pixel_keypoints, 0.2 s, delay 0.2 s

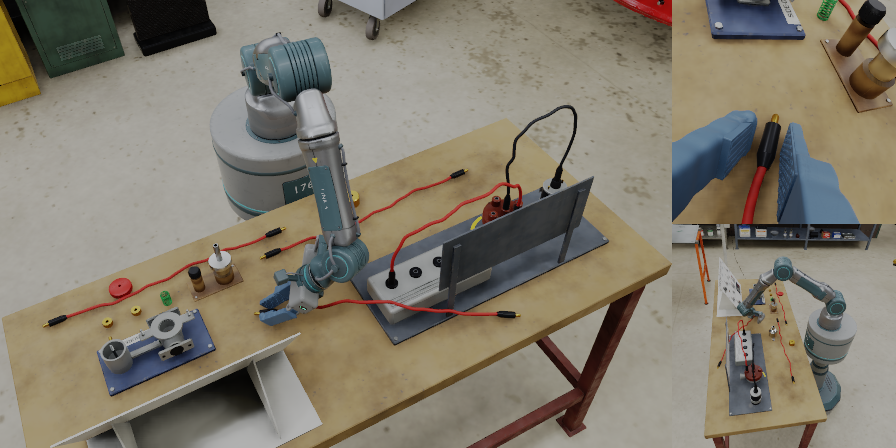R -149 180 1469, -68 44 59, 4 -77 63, 25. Base. Camera 1212, -6 -68 -73

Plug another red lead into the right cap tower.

R467588500432626505432614495 B500500500
